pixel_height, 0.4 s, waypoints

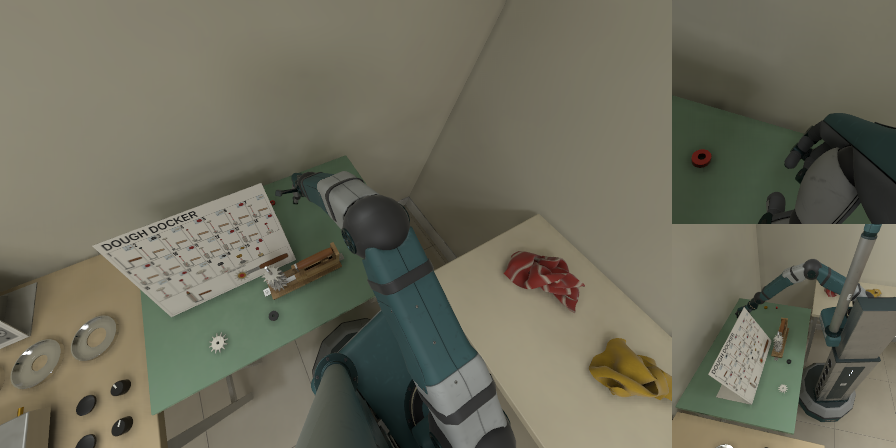R -161 713 504, -29 95 -4, -11 1 99, 18, tips 17 24 107, 17 71 108, 6 43 74. Base. Head 50 62. Camera 763, 0 88 47, 100 0 0

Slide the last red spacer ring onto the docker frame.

R273200025501488501501t501500499i500501499m500500500 B500500500
